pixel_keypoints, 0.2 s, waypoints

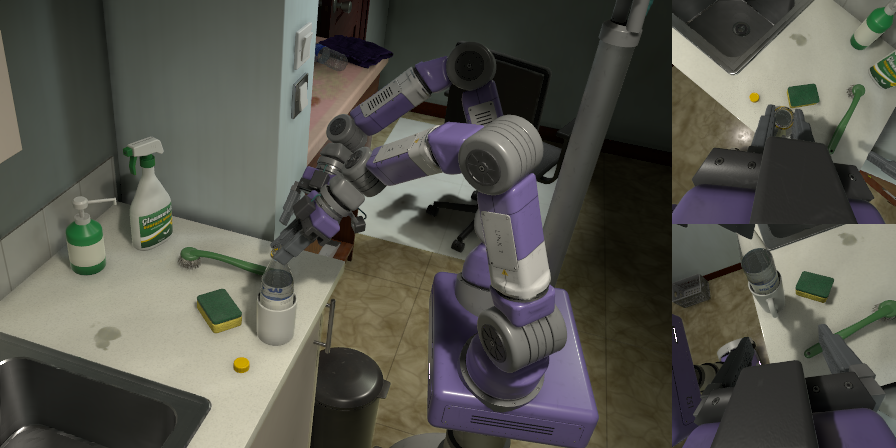R -63 5 1478, -39 90 -18, -89 -32 33, 94. L -104 51 1310, -72 65 26, -22 -56 80, 26. Camera 986, 9 -83 -55

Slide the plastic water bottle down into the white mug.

L490478500443530498447549501
